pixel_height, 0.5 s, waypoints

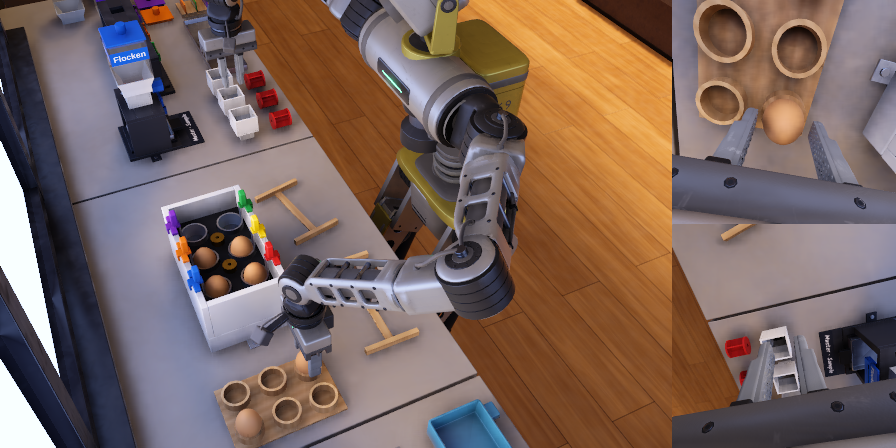R -228 850 1280, 0 100 0, -91 0 -41, 22. L -52 1021 679, 0 100 1, -41 0 91, 54. Base. Camera 1070, 0 71 70, 100 0 0

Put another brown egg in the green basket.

R232078220501500500500 L306354050500500500496 B500500500
